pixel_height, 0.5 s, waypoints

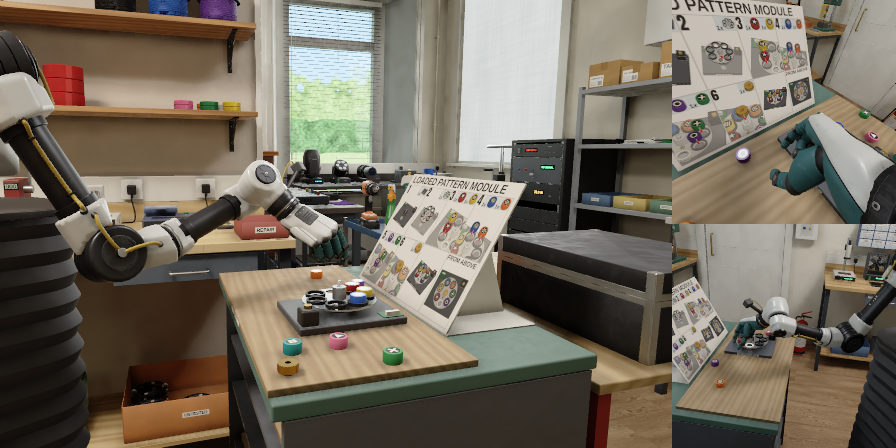R -6 221 1025, 29 87 41, 81 1 -58, 21, tips 15 21 124, 15 72 126, 6 43 74, -10 40 65, -21 39 59. Base. Camera 317, 0 14 99, 100 -1 0

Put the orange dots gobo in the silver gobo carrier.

R314257063500514500499t500500500i500500500m500500500r500500501l500500499 B500500500
